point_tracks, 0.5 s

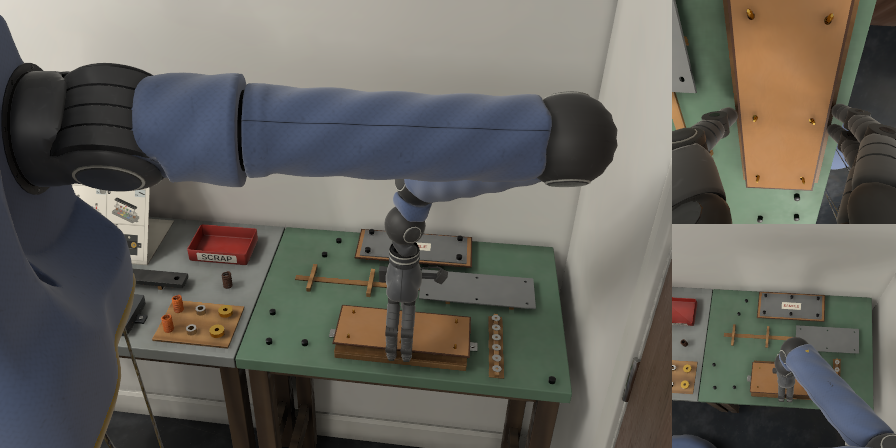R 140 215 1512, 4 81 58, -18 58 -80, 125, tips 0 -74 176, 15 73 178, -15 74 178. Base. Camera 1909, -3 -82 -57
0: (402.8, 281.9, 1.442)
1: (405.4, 302.5, 1.569)
2: (398.2, 350.6, 1.454)
3: (0.000, -0.074, 0.176)
4: (0.015, 0.073, 0.178)
5: (-0.015, 0.074, 0.178)
base: (0.000, 0.000, 0.000)

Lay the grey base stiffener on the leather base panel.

0: (403.2, 273.3, 1.429)
1: (405.8, 294.7, 1.557)
2: (398.6, 343.0, 1.441)
3: (0.000, -0.075, 0.176)
4: (0.015, 0.074, 0.178)
